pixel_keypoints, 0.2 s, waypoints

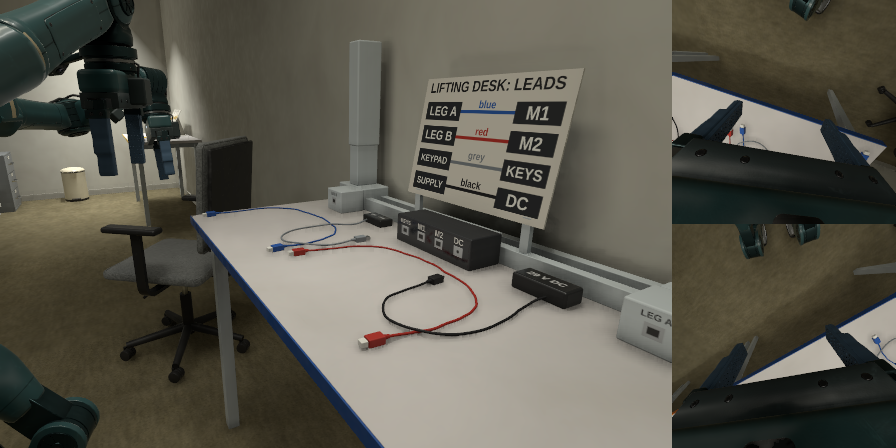R -306 -91 609, 0 96 28, -12 -27 95, 110. L -396 -121 984, 15 98 9, -47 -1 88, 110. Base. Camera 337, 0 -96 -28

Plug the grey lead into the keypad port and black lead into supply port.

R277273499 L320348464331431469333423461
